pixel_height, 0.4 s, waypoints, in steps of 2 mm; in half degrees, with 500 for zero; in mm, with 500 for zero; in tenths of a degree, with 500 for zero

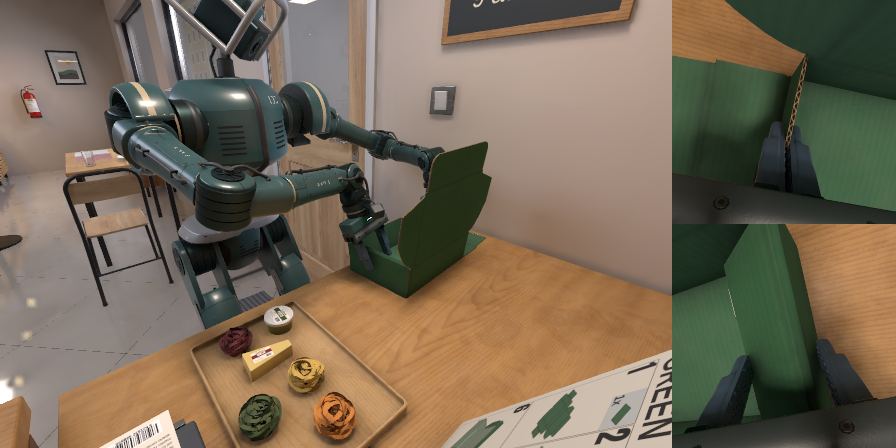R 93 381 670, 35 93 -11, -72 20 -66, 58. L 300 380 800, 21 95 -23, -74 0 -67, 2. Base. Camera 1235, -1 40 92, 100 2 0

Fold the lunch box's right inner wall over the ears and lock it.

R374266416475500517485 L444233426500501500498 B500500500
